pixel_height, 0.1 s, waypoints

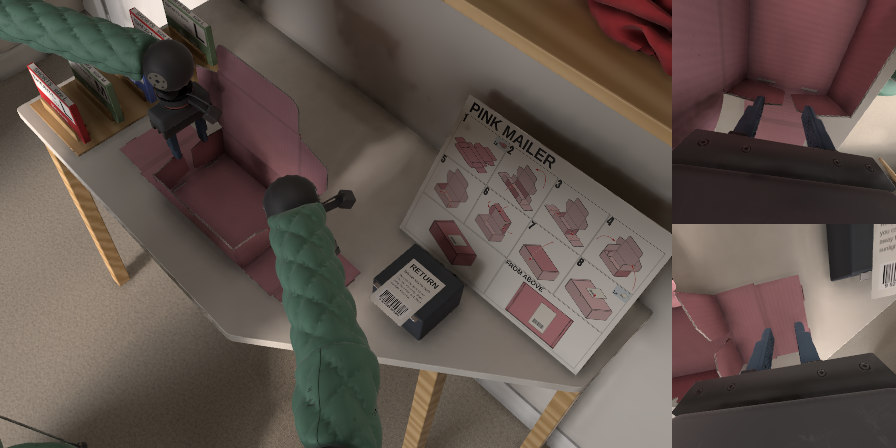R -39 1094 676, 14 98 14, 69 0 -73, 30. L -292 1096 944, 1 100 0, -72 1 -69, 53. Base. Camera 1185, 0 82 57, 100 0 0

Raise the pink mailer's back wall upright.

R335287060485500516500 L189145081499500500501 B500500499
